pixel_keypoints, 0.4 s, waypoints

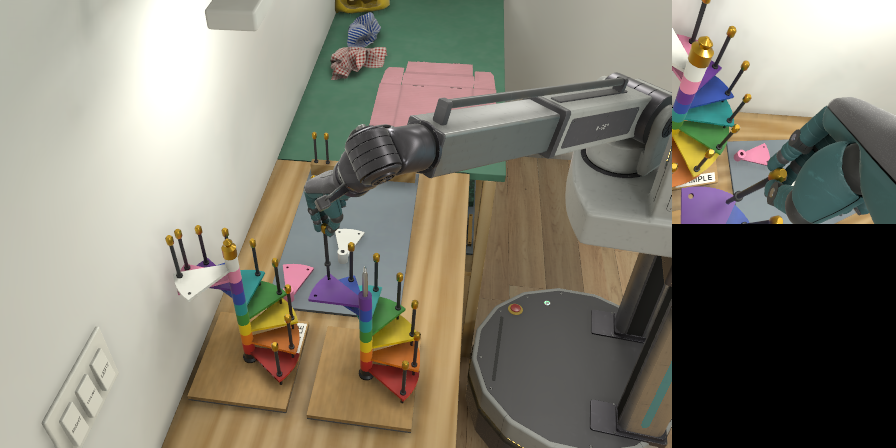R -17 5 1176, 5 76 65, -62 -48 61, 3, tips 15 39 122, 23 60 122, 6 55 123, -8 28 64, -17 31 57. Base. Camera 1966, -4 -74 -67

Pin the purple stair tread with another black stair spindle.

R485421505492508506486500503t499511496i499494499m500495498r500500498l501500501 B500500500
